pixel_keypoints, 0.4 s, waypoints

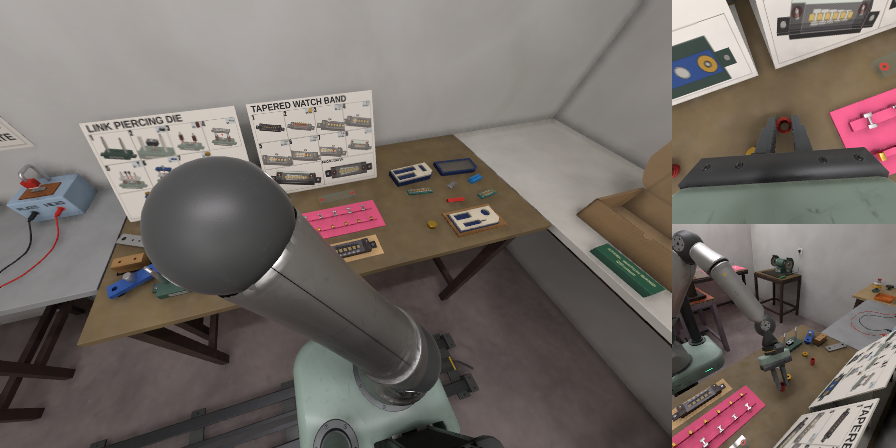R -235 -35 715, 1 6 100, 100 1 -1, 20. Base. Camera 585, 0 -62 -79

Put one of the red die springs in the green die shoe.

R401465415414476428420475430 B500500500
